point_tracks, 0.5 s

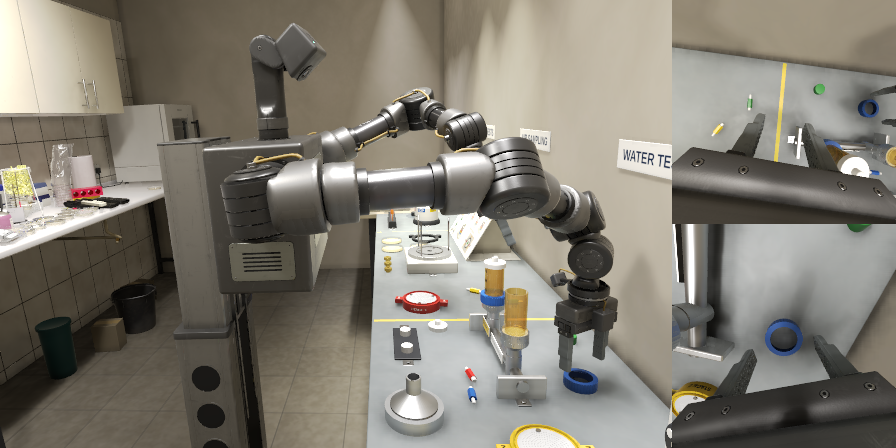R 477 260 870, 5 97 23, 92 -14 37, 80. L 433 32 1129, 44 89 13, -21 24 -95, 52. Base. Camera 541, -6 -97 -23
0: (586.2, 299.5, 0.842)
1: (562.6, 363.9, 0.851)
2: (599.5, 350.9, 0.888)
10: (488.2, 193.1, 1.114)
11: (509.6, 239.9, 1.095)
12: (505.3, 232.2, 1.163)
base: (0.000, 0.000, 0.000)

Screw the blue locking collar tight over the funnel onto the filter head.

0: (583.8, 316.2, 0.850)
1: (561.0, 380.0, 0.860)
2: (597.7, 366.2, 0.897)
